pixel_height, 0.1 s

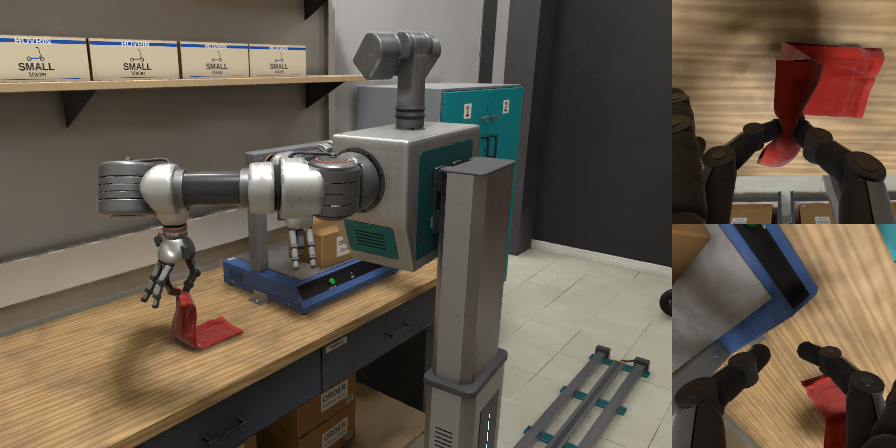R -111 499 1489, -7 97 25, 26 26 -93, 22, tips 0 -21 145, 23 102 129, 0 19 147, -23 101 131. L -397 551 1310, 0 100 0, 73 0 68, 3, tips 0 15 144, 23 -84 143, 0 -6 146, -23 -77 145. Base. Camera 706, 0 27 96, 100 0 0

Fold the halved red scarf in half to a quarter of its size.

R296248207500500500499t500500500i500500500m500500500r500502498 L181291150499499501497t500478489i500496497m500531480r500499500 B500500500
